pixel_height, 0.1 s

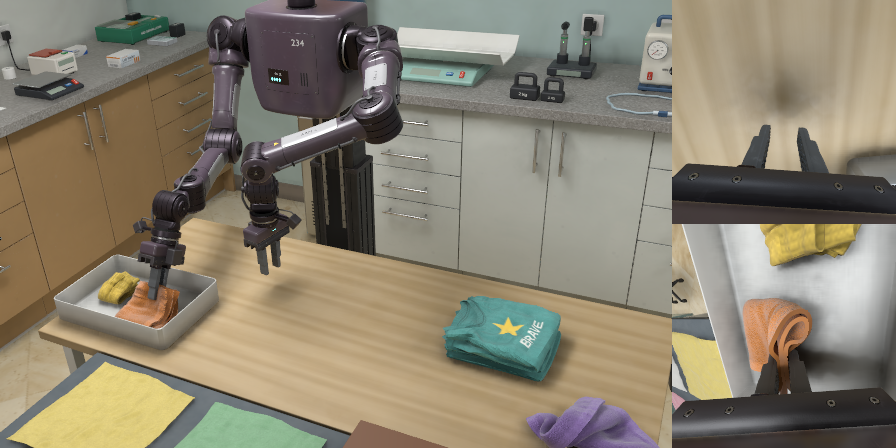R -469 928 1419, -22 88 -42, 42 48 77, 11. L -209 925 1518, 0 100 0, -62 0 -79, 32. Base. Camera 985, -2 47 88, 100 5 0

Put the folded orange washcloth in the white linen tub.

R159293048505500498497 L269265060
